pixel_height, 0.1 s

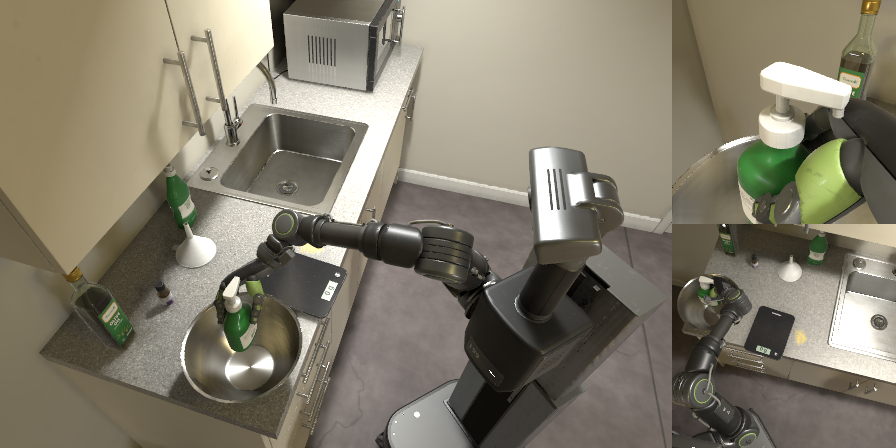R -198 779 461, -2 75 -66, -100 0 4, 44, tips 16 21 113, 24 82 113, 6 80 115, -11 77 111, -28 76 99. Camera 987, 0 73 68, 100 0 0

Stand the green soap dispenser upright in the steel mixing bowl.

R237332170500496500485t502523494i499492500m500485497r500499500l499501500
